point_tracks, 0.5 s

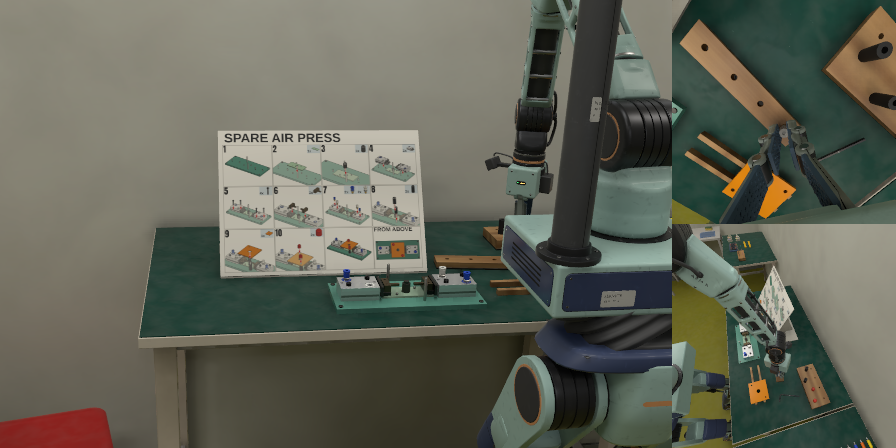R 384 48 1744, -3 94 33, 43 -29 85, 12. Base. Camera 649, 3 -94 -33
0: (524.2, 191.4, 1.705)
1: (516.3, 248.5, 1.731)
2: (520.0, 243.8, 1.758)
base: (0.000, 0.000, 0.000)

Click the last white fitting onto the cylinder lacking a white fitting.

0: (524.9, 183.4, 1.699)
1: (517.6, 240.0, 1.730)
2: (520.0, 237.1, 1.747)
